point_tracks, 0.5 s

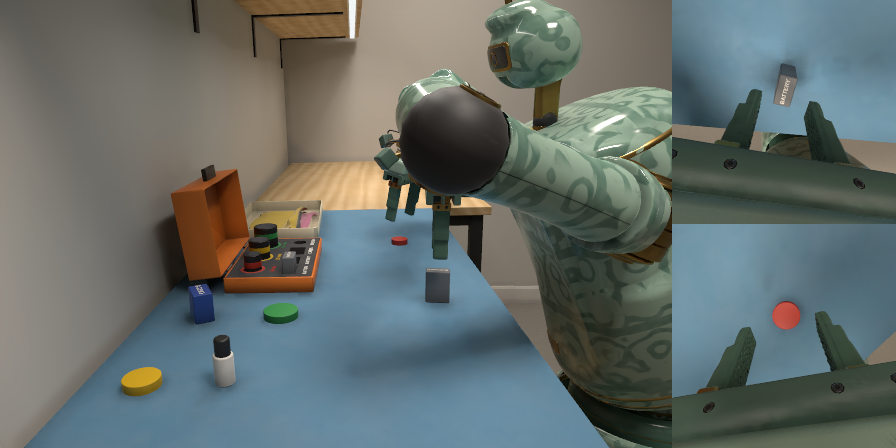R 137 -26 1062, -13 92 37, 67 -20 72, 60. L 155 33 752, 1 97 23, 16 -23 96, 43. Base. Camera 1087, -3 -97 -24
0: (410.5, 156.0, 1.017)
1: (388.7, 214.4, 1.033)
2: (410.3, 207.7, 1.091)
10: (441.8, 165.0, 0.724)
11: (437.8, 239.4, 0.782)
12: (439.6, 251.1, 0.721)
base: (0.000, 0.000, 0.000)

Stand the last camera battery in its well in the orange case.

10: (441.4, 174.5, 0.727)
11: (437.7, 247.8, 0.786)
12: (439.5, 260.1, 0.725)
